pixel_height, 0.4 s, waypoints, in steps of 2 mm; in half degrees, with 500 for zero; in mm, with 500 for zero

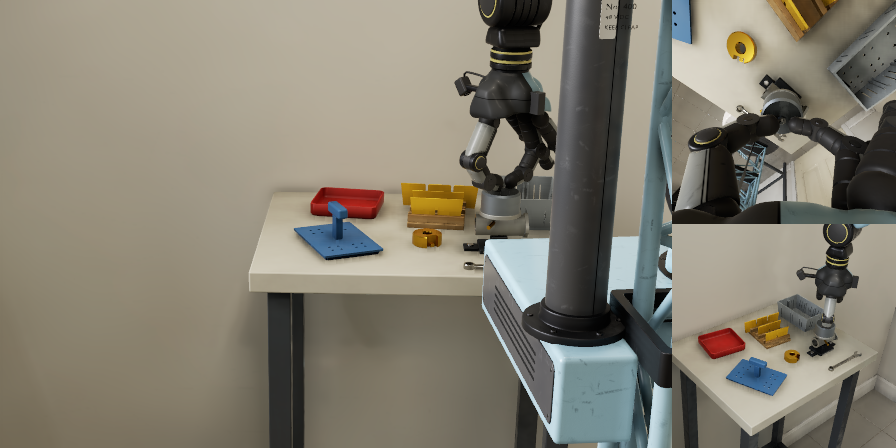R 251 468 1592, 0 100 0, 80 1 60, 10, tips 0 -18 158, 30 125 157, 0 16 160, -30 124 157. Camera 1426, 0 31 95, 100 -1 0

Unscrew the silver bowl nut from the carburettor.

R502186479500591500501t500500500i500499501m500500500r500501499
